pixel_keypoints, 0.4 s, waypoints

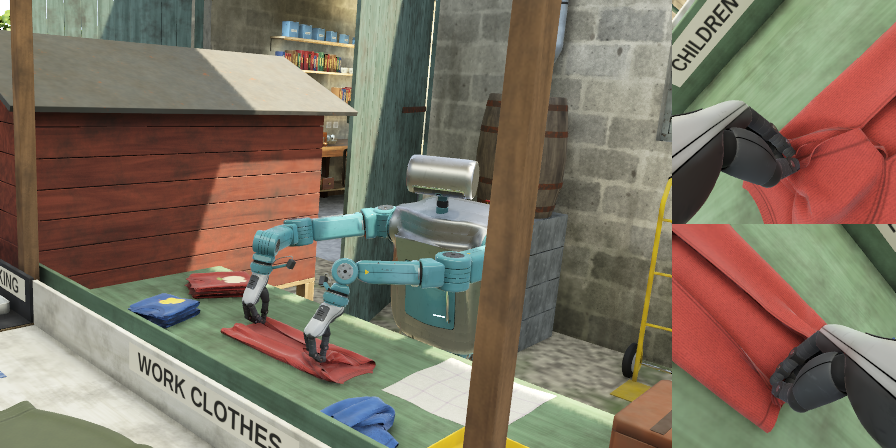R -213 275 1994, 23 84 49, -65 50 -57, 0, tips 14 45 121, 21 53 124, 4 55 125. L -36 332 1730, 13 91 39, 67 -37 64, 0, tips 17 -43 123, 20 -57 125, 4 -53 124. Base. Camera 718, 6 -98 -20

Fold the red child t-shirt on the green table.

R415588500430634501420644496t502485503i500510501m500509501 L479631500489688501478698494t497513502i501493500m500490502 B501500500
